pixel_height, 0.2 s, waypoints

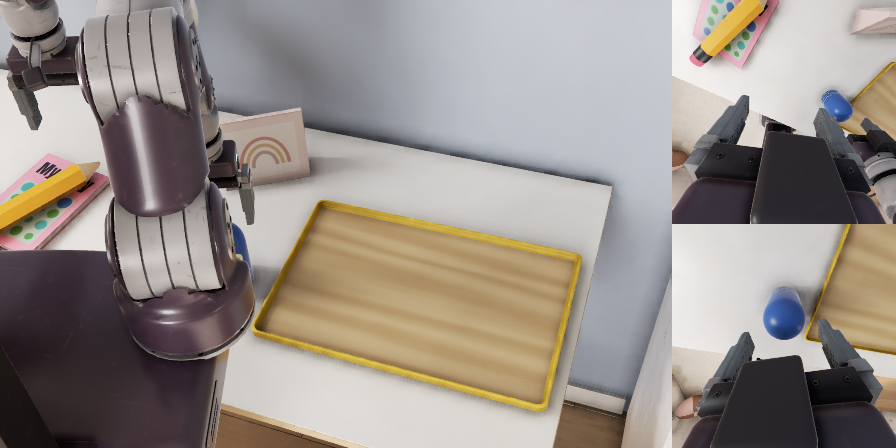R -244 903 892, -1 100 -1, 100 1 4, 94. L -440 777 980, 0 100 0, 100 0 -4, 94. Base. Camera 1053, -5 72 69, 100 7 0

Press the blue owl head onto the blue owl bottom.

R208192194500500500500 L069116276500500500500
